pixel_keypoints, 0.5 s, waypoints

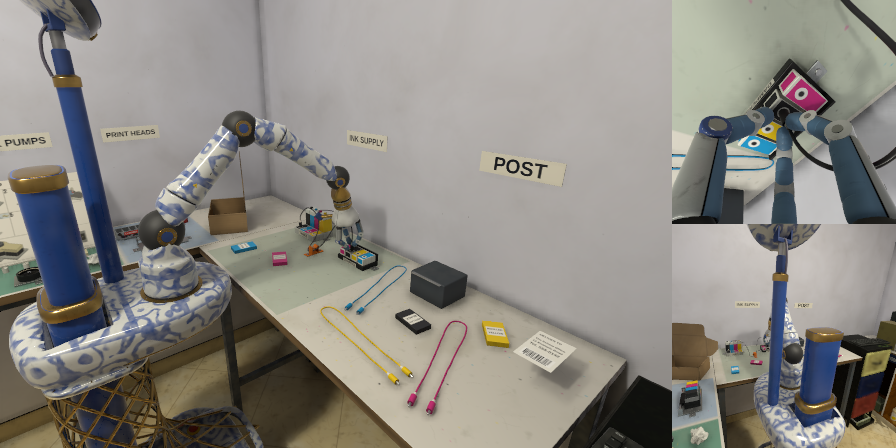R 50 65 1320, 18 83 53, 63 -51 58, 12, tips 0 -21 147, 9 6 145, -10 6 146. Base. Camera 602, 0 -93 -36

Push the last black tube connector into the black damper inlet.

R508482500509531497517521503i508505499m489506499 B500500500
